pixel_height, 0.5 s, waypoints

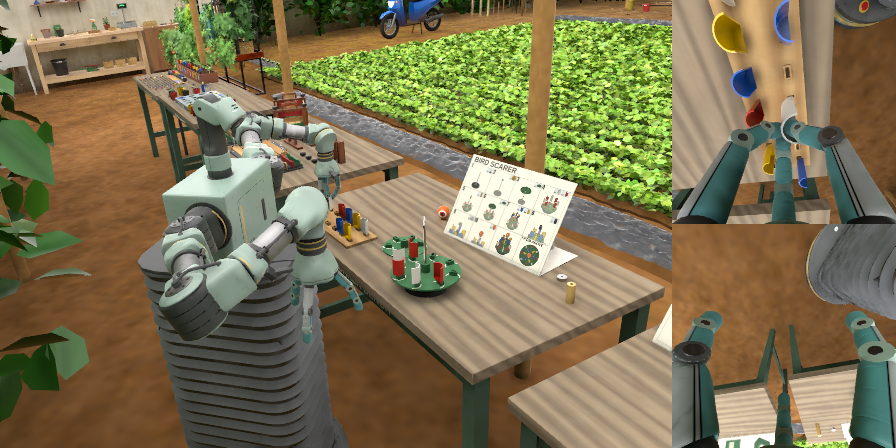R -91 664 1000, 1 100 0, 28 0 96, 142, tips 0 -82 147, 71 41 147, -71 41 147. L -96 814 2004, 0 100 0, -66 0 -75, 0, tips 0 8 146, 2 -5 145, -5 -4 145. Base. Camera 942, -4 42 91, 100 9 0

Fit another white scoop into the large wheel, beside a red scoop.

R319312277501501501500 L353198147500483500530t500474482i477522476m526518476 B500500500
